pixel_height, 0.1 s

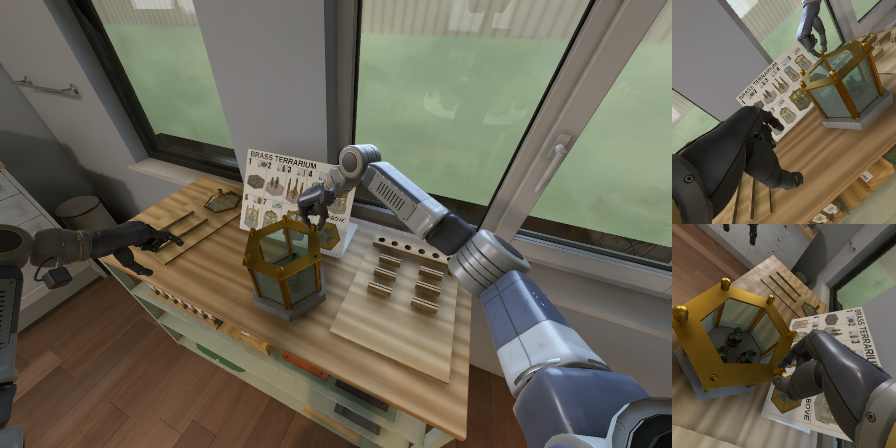R -59 447 511, 0 100 0, -91 0 42, 4, tips 15 34 124, 16 60 125, 7 45 63, -10 43 56, -22 42 51. L -411 448 398, 22 94 26, -60 34 -73, 51, tips 15 -2 124, 15 -92 125, 6 -44 74, -10 -40 66, -21 -39 60. Base. Camera 650, 0 66 76, 100 0 0

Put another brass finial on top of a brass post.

R313225200500500500496t501508498i501491498m500500500r500500500l500500500 L162255202500500500501t500500500i500500500m500500500r500500500l500500500 B500500500
